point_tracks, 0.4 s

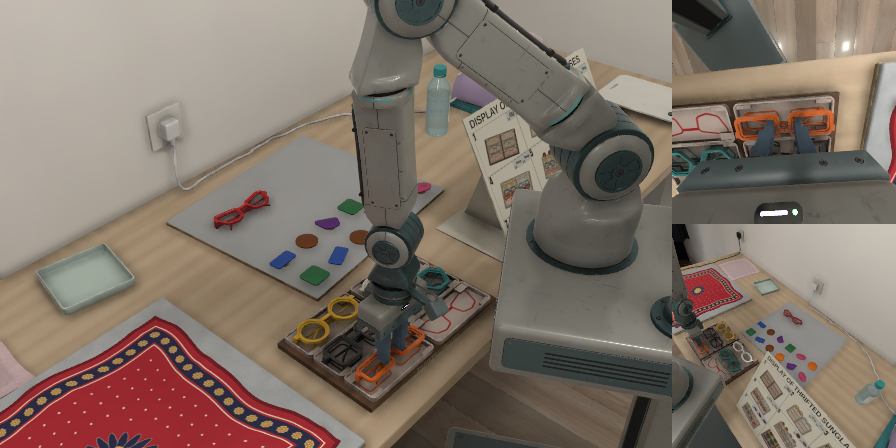R 88 199 1232, 2 80 59, -68 45 -58, 26. Base. Camera 1719, -2 -81 -59
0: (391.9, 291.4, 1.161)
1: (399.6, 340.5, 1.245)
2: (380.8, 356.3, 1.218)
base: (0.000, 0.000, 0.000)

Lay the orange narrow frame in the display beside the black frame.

0: (391.1, 297.8, 1.169)
1: (404.7, 341.1, 1.262)
2: (373.6, 367.4, 1.217)
